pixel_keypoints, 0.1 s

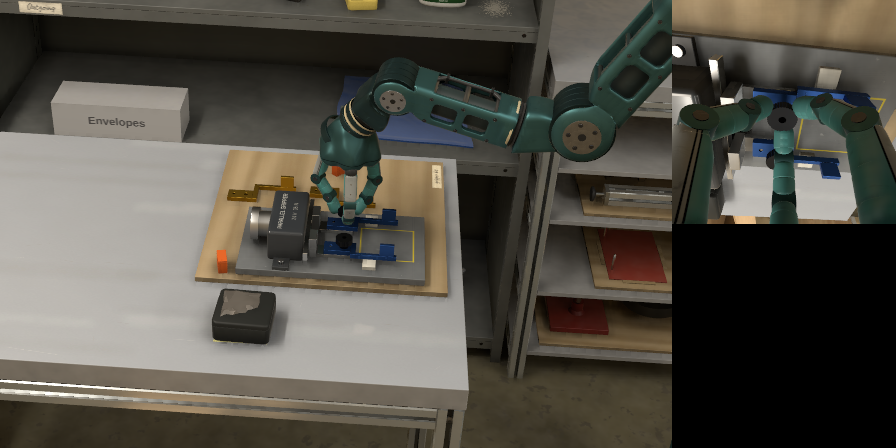R 18 -24 1749, -3 83 56, 88 28 -37, 20, tips 0 -20 152, 15 9 152, -16 9 152. Base. Camera 1925, 3 -83 -56

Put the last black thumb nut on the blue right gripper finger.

R513379501503476499518482502t500508496i491493495m510493495 B500500500
